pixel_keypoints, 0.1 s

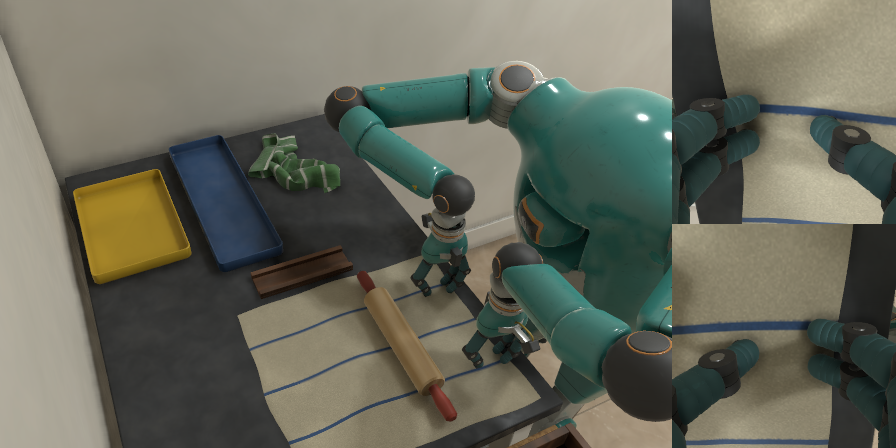R 202 123 1222, 0 74 68, 92 -27 29, 28, tips 0 -24 145, 12 22 146, -12 22 146. L 276 236 1099, 0 74 68, -92 26 -29, 30, tips 0 24 145, 12 -22 146, -12 -22 146. Base. Camera 932, 0 -74 -67

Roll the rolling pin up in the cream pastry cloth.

R608528503591597504609587502t500504501i500496501m500497501 L665633503643702504662691501t500495500i500504500m500504500 B500500500
